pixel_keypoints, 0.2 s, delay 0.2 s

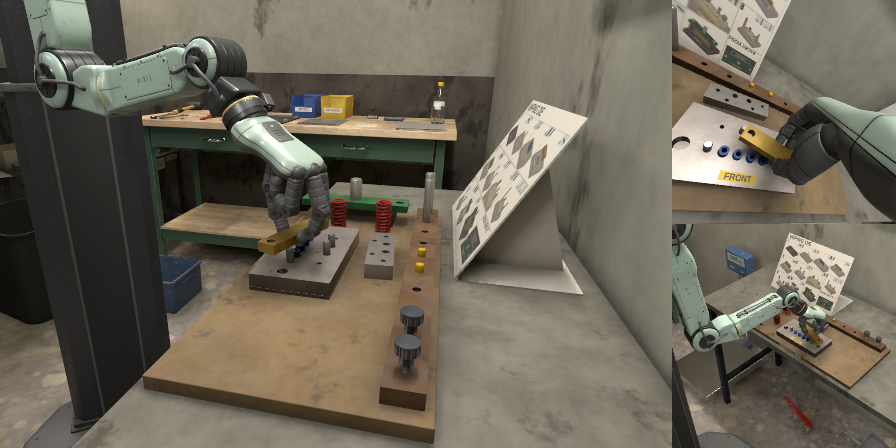R -62 4 666, -2 95 32, 85 18 -49, 23, tips 19 36 148, 31 78 150, 8 78 149, -14 51 67. Base. Camera 321, 2 -94 -33

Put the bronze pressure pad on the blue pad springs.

R463376562456487548473490570t502523492i498487496m499489495r500500500 B500500500
